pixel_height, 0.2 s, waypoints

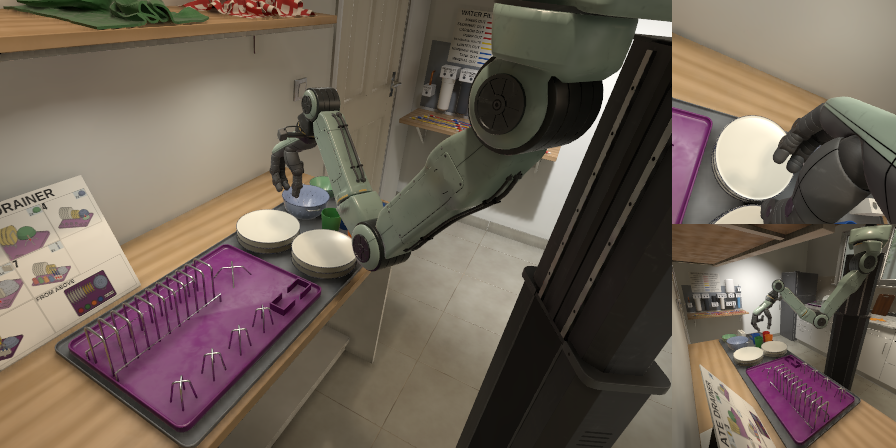R -82 500 988, 8 99 -11, -60 14 79, 42, tips 19 26 148, 31 86 150, 8 87 150, -14 48 80. Base. Camera 726, 5 52 85, 100 -9 0

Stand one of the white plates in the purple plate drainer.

R288187226500500500501t500500500i500500500m500500500r500500500 B500500462
